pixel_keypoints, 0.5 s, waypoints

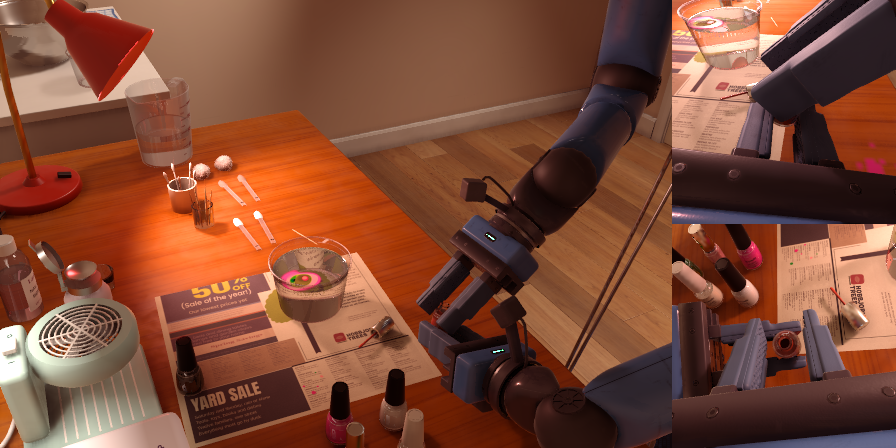R 127 108 800, -68 73 2, -45 -43 78, 35. L 128 136 818, -46 -27 85, 89 -8 46, 22. Camera 1362, 0 -84 -55

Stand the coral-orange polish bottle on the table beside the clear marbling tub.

R669521500610640510594617491 L664726500610657497590662503
